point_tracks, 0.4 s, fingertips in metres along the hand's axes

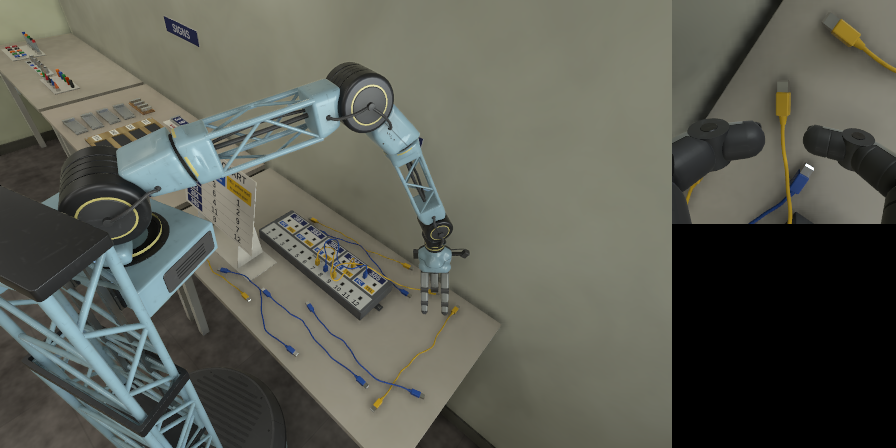R 331 188 1244, 18 69 70, -18 72 -67, 27, tips 0 -26 157, 30 124 157, 0 24 160, -30 124 157. Base. Camera 1050, 6 -72 -69
0: (433.6, 256.6, 1.160)
1: (433.6, 273.4, 1.259)
2: (433.5, 284.8, 1.228)
3 thumb: (0.000, -0.026, 0.157)
4 index: (0.030, 0.124, 0.157)
5 middle: (0.000, 0.024, 0.160)
6 ring: (-0.030, 0.124, 0.157)
base: (0.000, 0.000, 0.000)

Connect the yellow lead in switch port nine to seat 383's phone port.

0: (437.2, 261.2, 1.188)
1: (432.8, 279.7, 1.284)
2: (434.3, 290.5, 1.250)
3 thumb: (0.000, -0.026, 0.158)
